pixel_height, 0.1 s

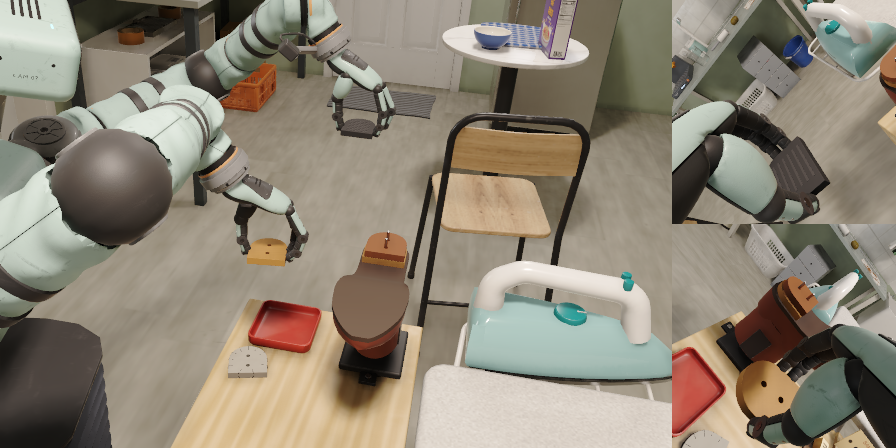R -64 493 774, -1 100 0, 100 1 -4, 45, tips 13 10 104, 17 68 105, 3 68 105. L 56 396 978, 0 100 0, -98 0 20, 43, tips 12 -11 104, 17 -66 106, 3 -67 105. Base. Camera 673, 3 50 86, 100 -5 0

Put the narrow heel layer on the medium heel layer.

R286217222500505500485t501515498i500490499m500495499 L358125277500500500485t502482497i500510499m500507498 B500500500
